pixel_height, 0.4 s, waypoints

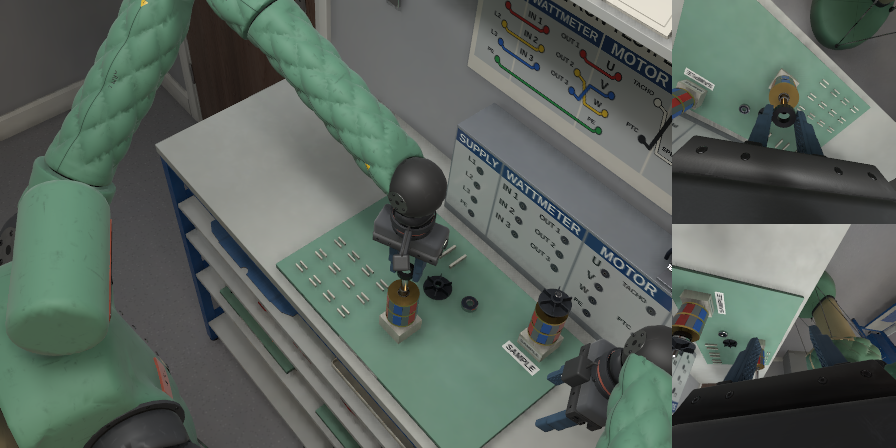R 310 1035 494, -42 89 17, -38 0 -93, 68. L 114 1048 738, 0 100 1, -88 -1 47, 30. Camera 1246, 0 78 62, 100 0 0

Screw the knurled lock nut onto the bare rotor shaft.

R551399211500500500500 L404280160499501500471
